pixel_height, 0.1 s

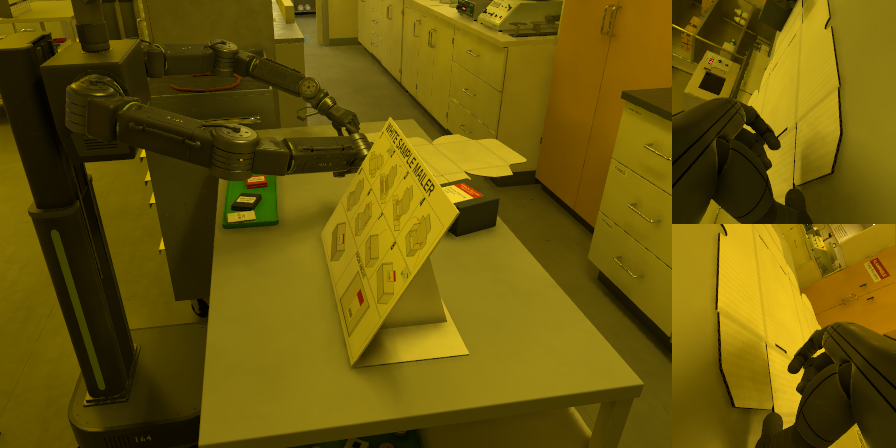R 130 604 1268, 41 91 11, 29 -24 93, 25, tips 13 13 91, 13 65 91, 5 37 62, -8 34 56, -17 33 50. L 36 603 1605, 42 91 4, -61 25 75, 25, tips 13 -14 91, 13 -65 91, 5 -37 62, -8 -34 55, -18 -32 50. Base. Camera 621, -1 49 87, 100 2 0

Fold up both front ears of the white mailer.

R391191005500500500500t500501499i500500500m500500501r500500500l500500500 L351144005500500500500i500499499m500500501r500500501l500500500 B500500500
